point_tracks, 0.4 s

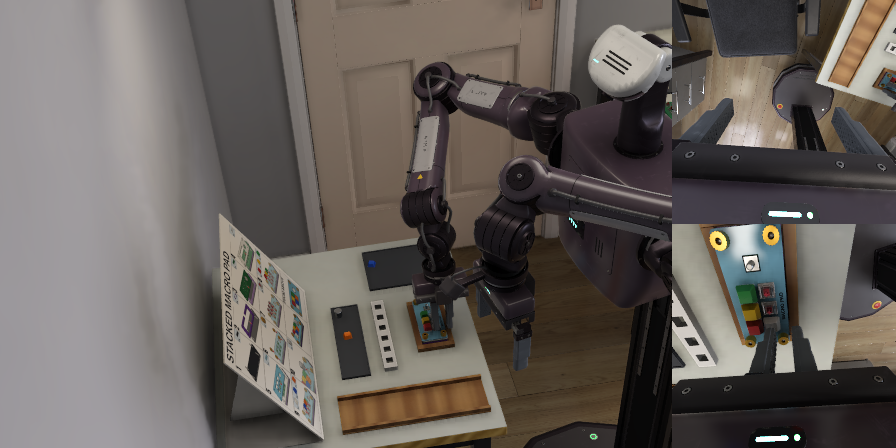R 229 211 2018, 12 86 51, 99 -15 3, 17. L 255 171 1449, 9 76 65, -33 -59 74, 110. Base. Camera 1532, -9 -76 -65
0: (438.3, 274.9, 1.957)
1: (433.3, 322.6, 2.017)
2: (450.2, 319.9, 2.018)
10: (502.3, 277.7, 1.372)
11: (481.9, 306.2, 1.497)
12: (520.8, 363.4, 1.401)
base: (0.000, 0.000, 0.000)

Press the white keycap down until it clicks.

0: (439.0, 278.6, 1.964)
1: (433.6, 326.0, 2.024)
2: (450.5, 323.4, 2.025)
10: (502.6, 277.8, 1.371)
11: (482.3, 306.3, 1.497)
12: (521.2, 363.4, 1.401)
